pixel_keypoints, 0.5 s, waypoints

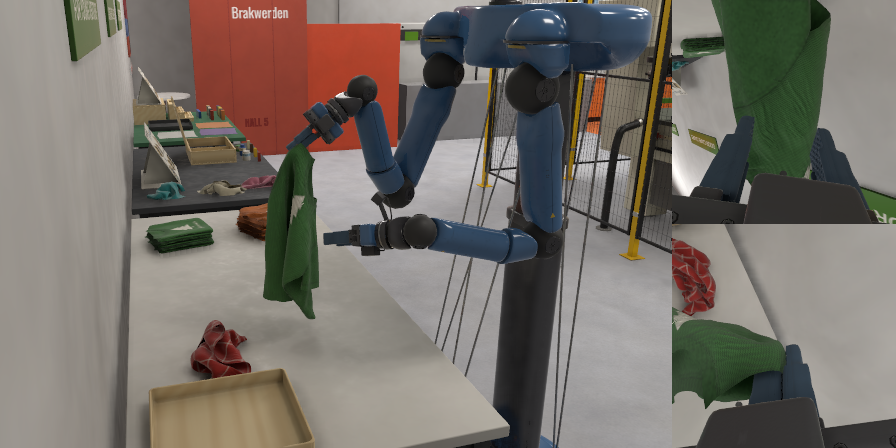R -105 -185 1544, -76 65 -3, -62 -75 -23, 6. L -3 38 1530, -86 9 50, -51 -8 -86, 50. Base. Camera 800, 0 -95 -31

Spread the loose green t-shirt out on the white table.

R493340499458390498453382501 L546515505495514503507532500
